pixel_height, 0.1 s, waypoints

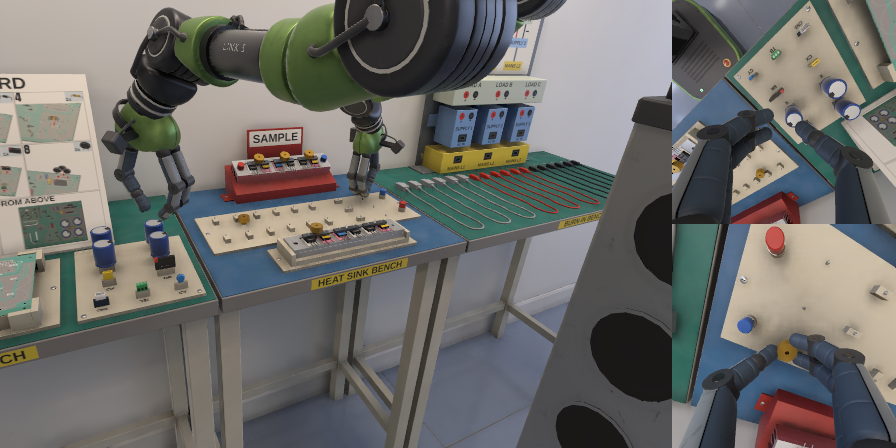R 92 363 952, 1 100 0, -51 0 -86, 12, tips 0 -14 145, 12 14 146, -12 16 146. L -249 280 606, 0 100 0, -96 0 27, 24, tips 0 21 146, 12 -20 147, -12 -20 146. Base. Camera 392, 3 43 90, 100 -7 0

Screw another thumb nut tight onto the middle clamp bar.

R363181046500501500488t500505498i500495498m500497499 L155204112500500500499t500500500i500500500m500500500 B500500500
